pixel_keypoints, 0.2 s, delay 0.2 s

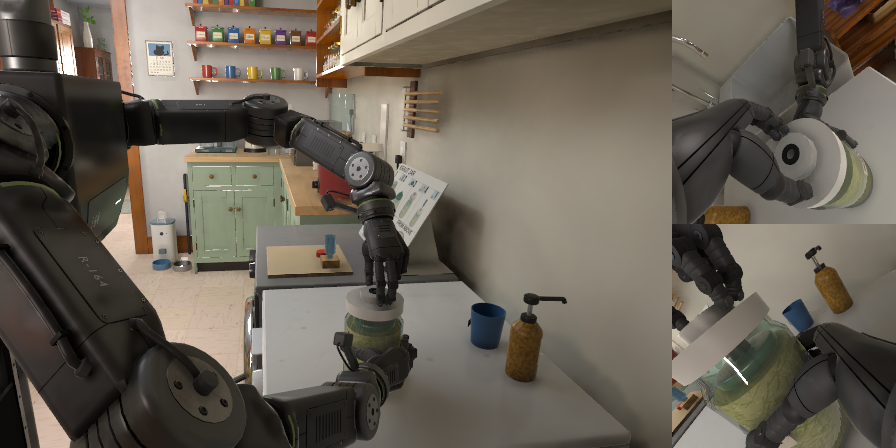R 69 205 758, -23 -9 97, 97 -4 22, 81, tips 13 -16 100, 18 93 103, 4 90 105, -10 89 102, -24 85 87. L 68 109 741, -2 96 29, -26 -29 92, 59, tips 13 -3 104, 20 -75 106, 5 -75 105, -8 -34 52, -18 -33 48. Base. Camera 1324, 2 -96 -26

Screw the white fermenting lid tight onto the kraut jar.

R565721500512682501565673499t499508502i500492503m500493501r500495501l500500500 L542492502521587480557605519t500500500i500499499m500500500r500500503l500500502 B500500500
